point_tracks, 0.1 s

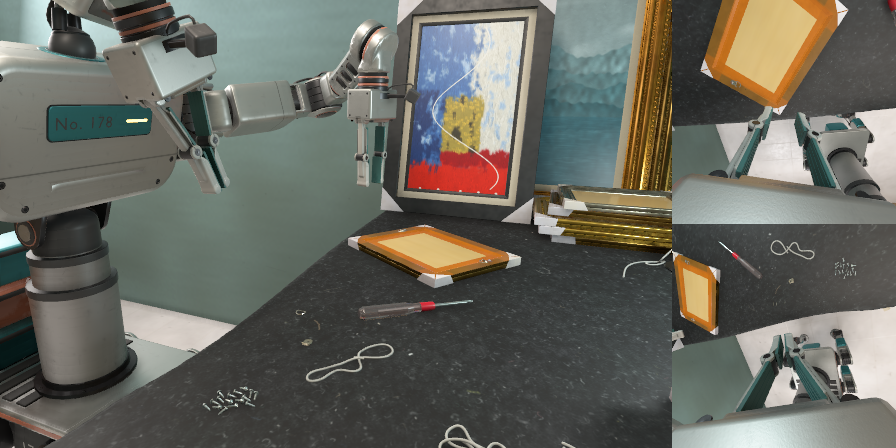R -160 -59 577, 23 83 51, -43 56 -71, 5. L 75 -104 959, -1 96 27, -64 20 -74, 40. Camera 1123, 1 -96 -26
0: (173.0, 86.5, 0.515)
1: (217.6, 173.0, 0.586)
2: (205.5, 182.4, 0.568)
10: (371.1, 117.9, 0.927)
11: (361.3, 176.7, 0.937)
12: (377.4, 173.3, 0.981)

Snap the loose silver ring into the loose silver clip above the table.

0: (162.9, 120.4, 0.517)
1: (223.3, 189.0, 0.599)
2: (211.6, 203.2, 0.583)
10: (364.5, 124.2, 0.892)
11: (354.7, 184.5, 0.908)
12: (371.3, 182.1, 0.938)
